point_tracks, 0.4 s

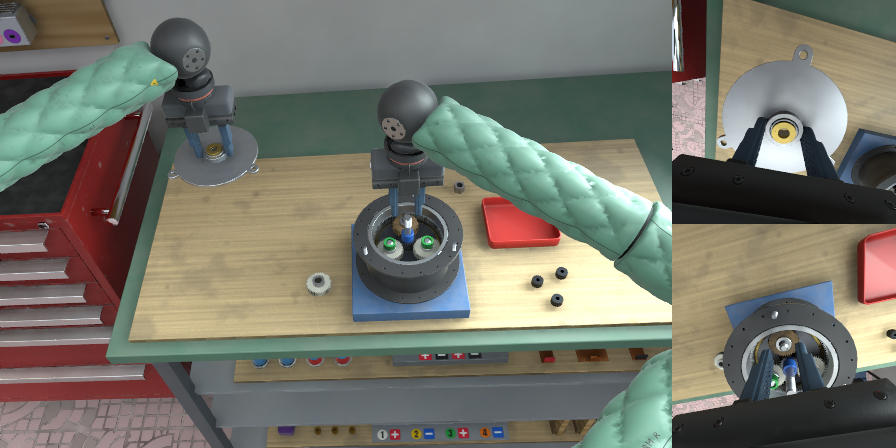R 119 -28 1013, 8 63 77, 100 -5 -6, 29. L -217 -133 1063, 8 63 77, 100 -5 -6, 43. Camera 930, -8 -63 -77
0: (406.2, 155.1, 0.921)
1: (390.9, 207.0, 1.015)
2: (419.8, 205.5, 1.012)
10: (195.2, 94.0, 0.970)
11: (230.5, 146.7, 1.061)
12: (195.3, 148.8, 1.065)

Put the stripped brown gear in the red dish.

0: (406.0, 167.4, 0.941)
1: (391.1, 217.0, 1.035)
2: (419.4, 215.6, 1.032)
10: (195.2, 93.5, 0.969)
11: (227.6, 146.5, 1.060)
12: (197.9, 148.2, 1.064)
